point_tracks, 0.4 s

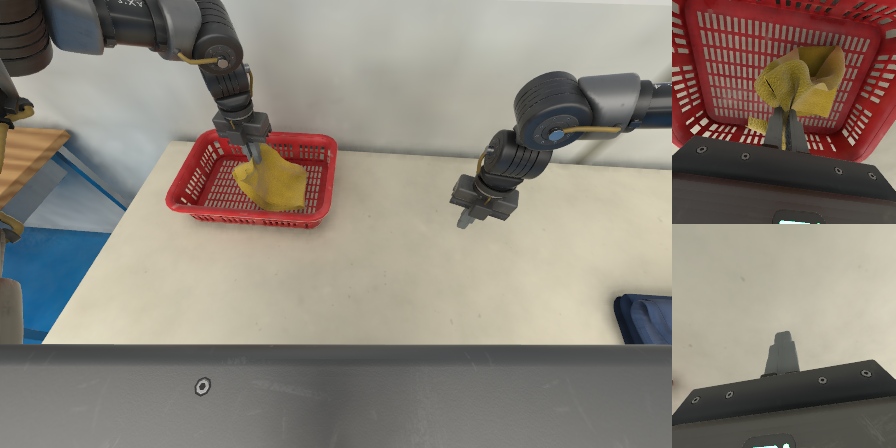R 298 -3 597, 0 53 85, 91 35 -23, 0. L -206 -168 646, 0 53 85, 98 15 -10, 7. Base. Head 0 58. Camera 1396, 0 -53 -85
0: (488.0, 188.3, 0.495)
1: (457.9, 220.0, 0.599)
2: (466.6, 223.0, 0.594)
10: (238.5, 115.0, 0.545)
11: (258.7, 157.8, 0.645)
12: (248.8, 156.4, 0.648)
base: (0.000, 0.000, 0.000)
head: (0.001, 1.012)

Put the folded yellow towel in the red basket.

0: (488.0, 188.3, 0.495)
1: (457.9, 220.0, 0.599)
2: (466.6, 223.0, 0.595)
10: (231.7, 128.1, 0.577)
11: (251.8, 166.6, 0.678)
12: (242.8, 165.5, 0.680)
